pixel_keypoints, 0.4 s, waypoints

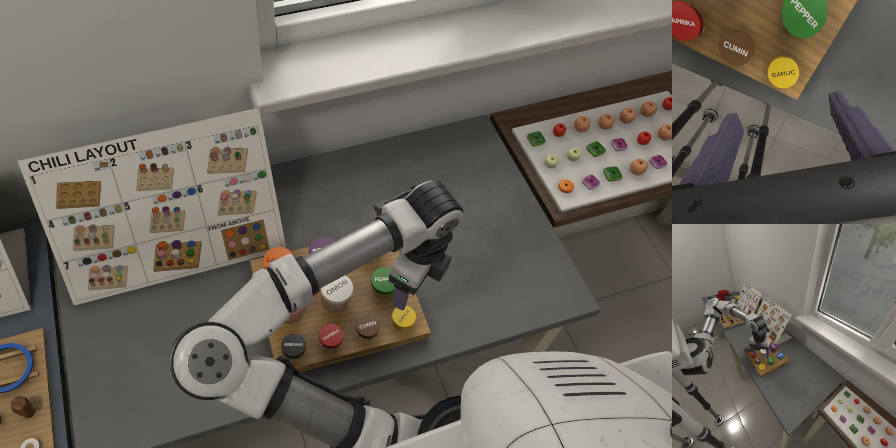R 129 100 1110, -3 54 84, 55 -70 46, 74. Base. Camera 1165, 3 -54 -84

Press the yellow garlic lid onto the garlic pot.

R587522482557623476596537491 B500500500
